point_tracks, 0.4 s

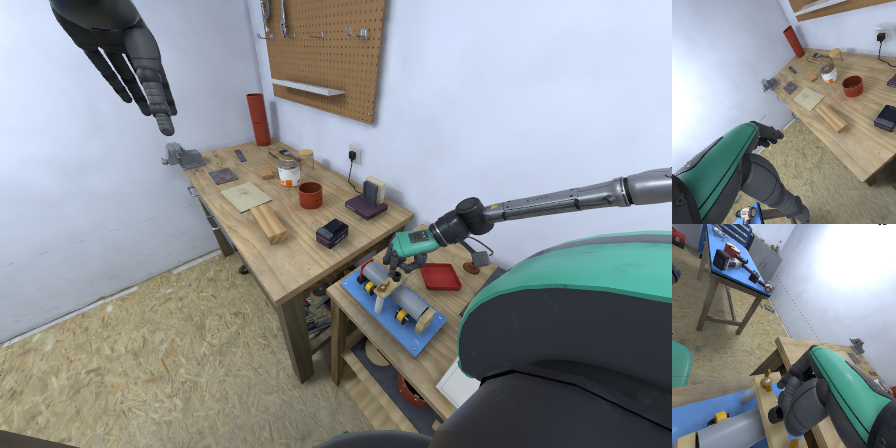R 151 125 568, -18 77 62, -98 -17 -8, 0, tips 21 44 80, 16 57 127, 7 44 74, -10 40 66, -22 39 60. L -241 -154 317, -1 78 62, 50 54 -68, 96, tips 15 12 123, 21 -106 124, 4 -106 125, -13 -107 122, -28 -104 102. Base. Head -30 38. Camera 623, 1 -78 -62
0: (413.1, 238.1, 0.493)
1: (398.2, 273.0, 0.568)
2: (390.6, 271.8, 0.567)
3: (0.021, 0.044, 0.080)
4: (0.016, 0.057, 0.127)
5: (0.007, 0.044, 0.074)
6: (-0.010, 0.040, 0.066)
7: (-0.022, 0.039, 0.060)
10: (113.2, -5.4, 0.243)
11: (164.3, 124.6, 0.278)
12: (165.4, 106.8, 0.357)
13: (0.015, 0.012, 0.123)
14: (0.021, -0.106, 0.124)
15: (0.004, -0.106, 0.125)
16: (-0.013, -0.107, 0.122)
17: (-0.028, -0.104, 0.102)
base: (0.000, 0.000, 0.000)
head: (-0.524, 0.665)

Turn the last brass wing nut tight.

0: (432.1, 230.1, 0.536)
1: (415.9, 263.6, 0.611)
2: (408.9, 262.5, 0.610)
4: (0.017, 0.049, 0.125)
10: (115.3, -5.4, 0.243)
11: (166.0, 124.4, 0.279)
12: (166.7, 106.7, 0.357)
